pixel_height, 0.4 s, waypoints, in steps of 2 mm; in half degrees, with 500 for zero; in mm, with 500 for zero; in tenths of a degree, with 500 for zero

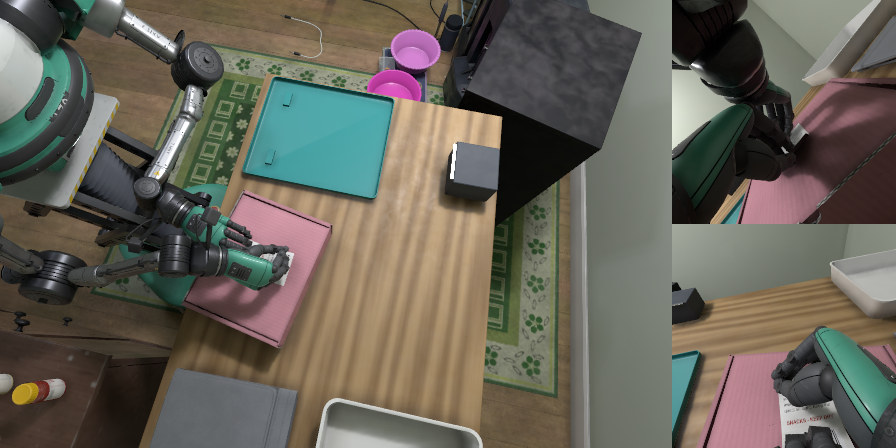R -104 765 200, 44 73 52, 77 -1 -63, 0, tips 14 40 124, 22 48 125, 4 50 125, -12 51 122, -27 53 109. L -195 779 197, 57 80 -16, -64 56 52, 0, tips 16 -40 124, 21 -55 126, 4 -50 124, -12 -48 121, -27 -50 109. Base. Camera 1703, 2 95 33, 100 -2 0

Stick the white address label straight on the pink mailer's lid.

R281251465500500500500t501504499i500501500m500500499r500501500l500501500 L240254463500500500500t500490496i500509497m500500500r500500500l500499500 B500500500
